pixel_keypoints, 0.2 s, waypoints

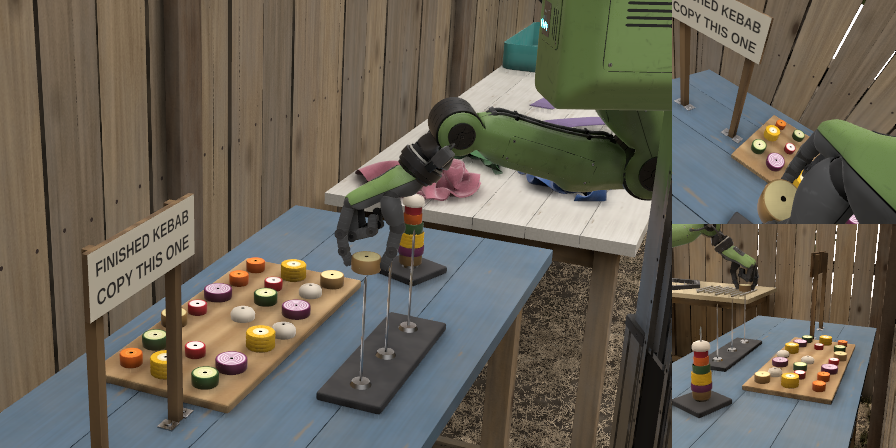R 43 48 1569, -8 98 15, -97 -12 22, 22, tips 15 21 124, 15 72 125, 6 45 63, -10 43 56. Base. Camera 802, 3 -94 -35

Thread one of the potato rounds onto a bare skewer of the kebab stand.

R537428500538556501520552499t501509499i501492499m500500500r500500501 B500500500
